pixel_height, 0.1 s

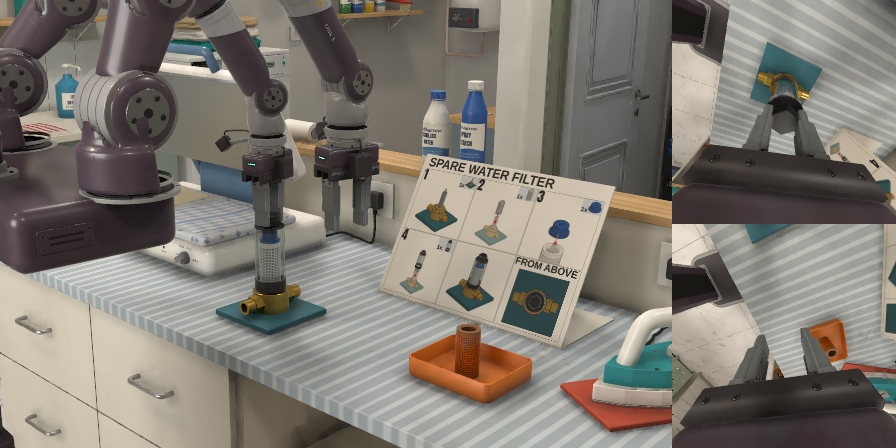R 17 394 1415, 0 100 0, 81 0 59, 46. L -122 446 1621, 0 100 0, 52 0 86, 32. Base. Camera 641, 0 27 96, 100 0 0

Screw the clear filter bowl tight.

R345219247500500500500 L268216195500556500468 B500500500
